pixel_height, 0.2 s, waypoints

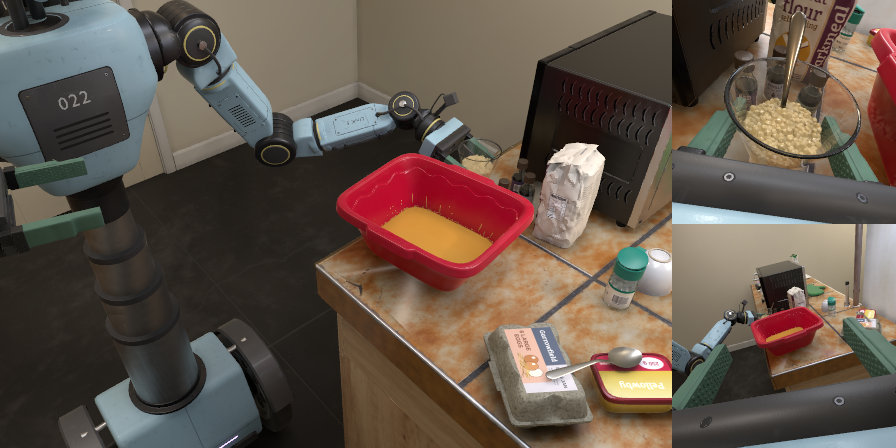R -300 353 510, 88 9 47, 47 -3 -88, 110. L 275 653 979, 71 34 -62, -66 0 -75, 76. Camera 716, -3 63 78, 100 4 0

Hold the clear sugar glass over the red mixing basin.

L480167064500500500496
